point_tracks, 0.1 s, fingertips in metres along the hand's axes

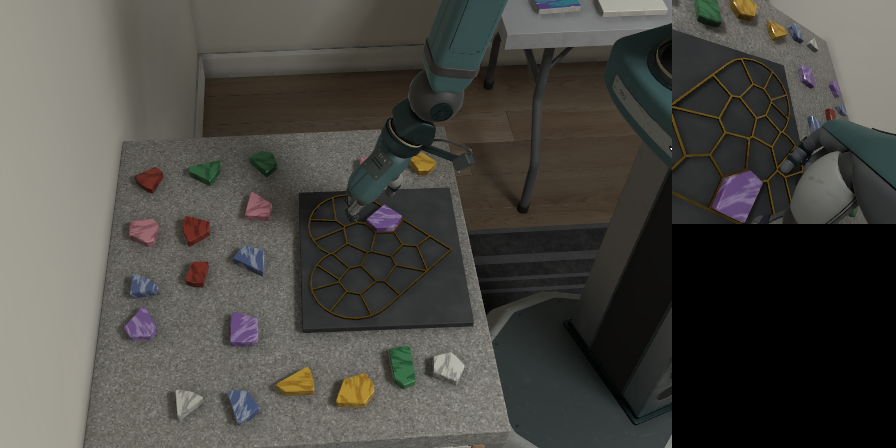R 57 -33 1325, 1 34 94, -81 55 -19, 35, tips 15 12 125, 15 81 125, 6 43 73. Base. Camera 1063, 0 -64 -77
0: (373.4, 171.8, 1.212)
1: (385.0, 192.5, 1.330)
2: (356.8, 211.7, 1.320)
3 thumb: (0.015, 0.012, 0.125)
4 index: (0.015, 0.081, 0.125)
5 middle: (0.006, 0.043, 0.073)
base: (0.000, 0.000, 0.000)

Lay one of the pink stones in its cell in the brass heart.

0: (337.6, 157.1, 1.227)
1: (366.8, 190.2, 1.332)
2: (334.9, 204.0, 1.331)
4 index: (0.015, 0.082, 0.125)
5 middle: (0.006, 0.043, 0.074)
